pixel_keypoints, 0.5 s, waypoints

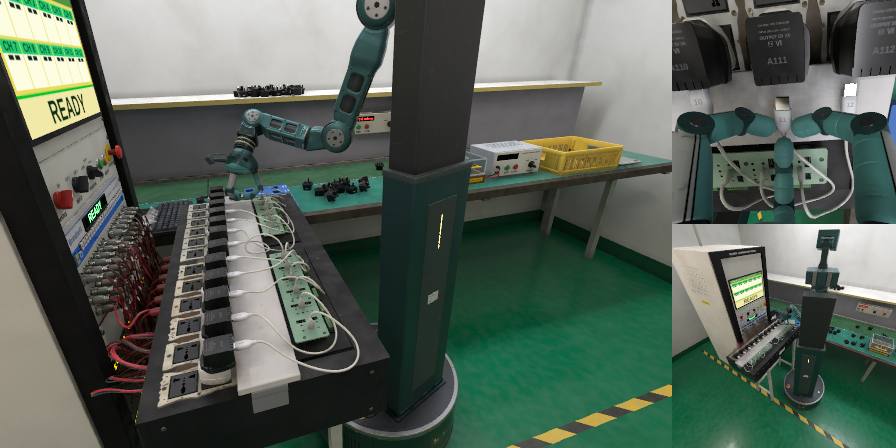R -298 -76 1120, -11 93 35, 30 -30 90, 15, tips 0 -18 137, 15 8 137, -11 7 135. Base. Camera 540, -2 -91 -41

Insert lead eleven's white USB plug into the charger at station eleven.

R406405499402462502406460494t500502499i498499499m499501500 B500500500
